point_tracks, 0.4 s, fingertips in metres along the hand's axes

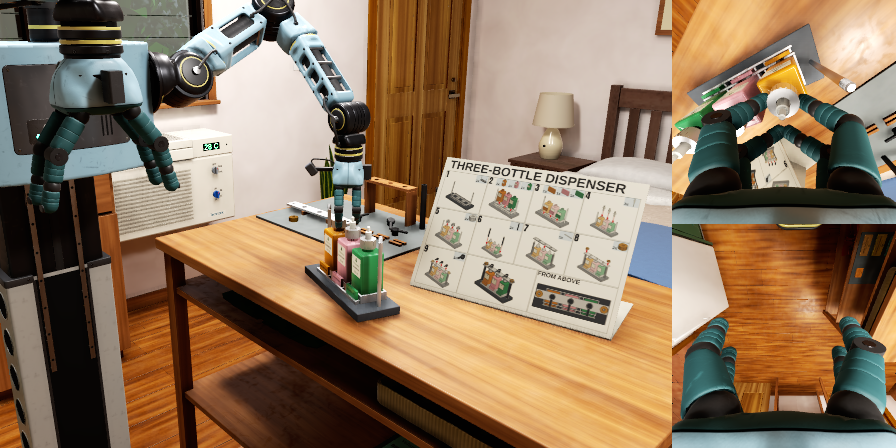R -246 -41 662, -1 95 31, 74 -20 64, 112, tips 19 -66 131, 19 66 131, -19 66 131, -19 -66 131. L 25 -9 1345, -1 95 30, 3 -30 95, 24, tips 19 19 130, 19 -21 131, -19 -5 125, -19 5 125. Base. Camera 548, 1 -95 -31
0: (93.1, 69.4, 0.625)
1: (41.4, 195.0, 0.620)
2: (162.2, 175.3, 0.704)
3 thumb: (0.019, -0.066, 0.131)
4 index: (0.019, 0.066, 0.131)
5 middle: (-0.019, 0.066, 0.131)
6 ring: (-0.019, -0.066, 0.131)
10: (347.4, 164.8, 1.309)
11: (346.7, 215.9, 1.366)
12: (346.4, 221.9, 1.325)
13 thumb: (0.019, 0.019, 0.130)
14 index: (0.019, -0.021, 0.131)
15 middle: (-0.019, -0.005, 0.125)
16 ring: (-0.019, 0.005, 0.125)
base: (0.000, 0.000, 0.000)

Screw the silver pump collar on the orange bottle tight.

0: (93.1, 69.3, 0.625)
1: (41.3, 194.9, 0.620)
2: (162.1, 175.2, 0.704)
10: (346.2, 165.2, 1.304)
11: (347.7, 217.5, 1.354)
12: (344.1, 221.4, 1.327)
13 thumb: (0.019, -0.008, 0.116)
14 index: (0.019, 0.021, 0.103)
15 middle: (-0.019, 0.018, 0.109)
16 ring: (-0.019, -0.018, 0.109)
